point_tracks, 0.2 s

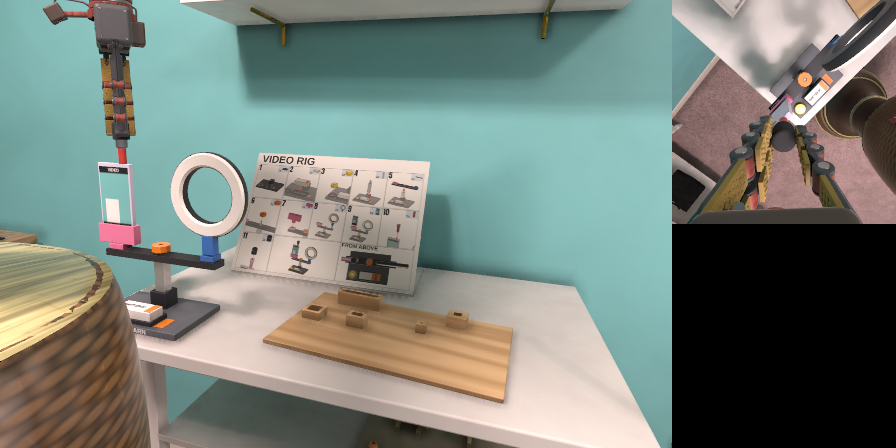R -365 -169 761, -2 98 22, 45 21 -87, 25. Camera 1142, 3 -98 -22
0: (113.6, 47.7, 0.735)
1: (119.3, 122.7, 0.781)
2: (120.2, 123.1, 0.742)

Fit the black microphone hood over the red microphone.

0: (113.7, 50.7, 0.736)
1: (119.4, 125.5, 0.777)
2: (120.1, 125.9, 0.748)
